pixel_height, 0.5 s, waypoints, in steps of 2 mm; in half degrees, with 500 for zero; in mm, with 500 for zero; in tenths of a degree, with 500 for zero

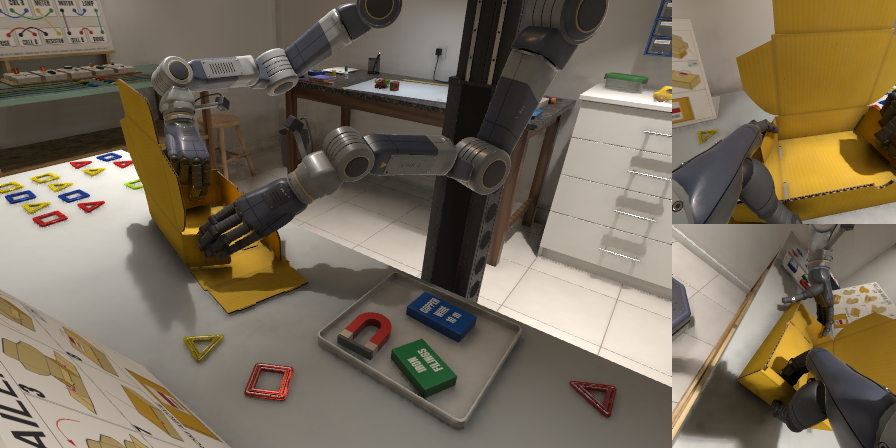R -289 366 819, -17 98 -6, 59 5 -81, 17, tips 15 30 123, 23 62 124, 6 61 124, -10 41 62, -22 40 56. L -158 367 657, -47 81 36, 70 9 71, 96, tips 15 31 111, 22 -123 113, 4 -125 113, -13 -125 110, -29 -119 90. Base. Camera 1209, 1 47 88, 100 -3 0

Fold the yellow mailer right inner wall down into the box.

R192191421500500500483t501518495i499492499m500492498r500500499l500500499 L240231419503500500500t500499501i478489487m513532506r500500500l500499499 B500500500
